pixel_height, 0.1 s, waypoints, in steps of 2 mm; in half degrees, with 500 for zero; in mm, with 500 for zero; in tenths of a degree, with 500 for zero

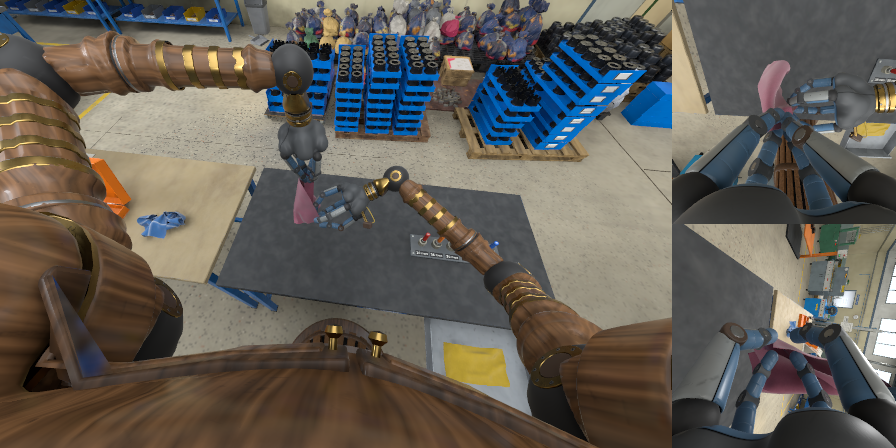R -55 662 414, -87 41 -25, -47 -62 62, 32, tips 0 -26 179, 26 0 179, 0 26 179, -26 0 179. L -84 505 468, 0 100 0, 76 0 65, 0, tips 0 6 182, 13 1 184, 0 -11 184, -12 -4 181. Base. Camera 1742, 0 86 50, 100 0 0

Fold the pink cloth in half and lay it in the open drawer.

R317217540496517499501t500500500i500500500m500500500r500500500 L307173619501498500500t500479489i469499480m500532481r526504484 B500500500
